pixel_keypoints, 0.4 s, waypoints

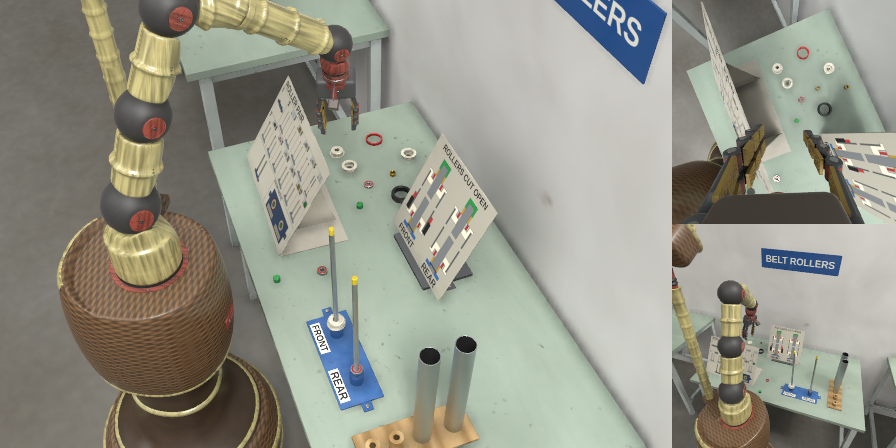R 6 -255 1913, 4 52 86, 100 1 -5, 62. Base. Camera 1539, -3 -68 -73

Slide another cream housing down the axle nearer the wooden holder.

R507304571490339570520333575 B500500500
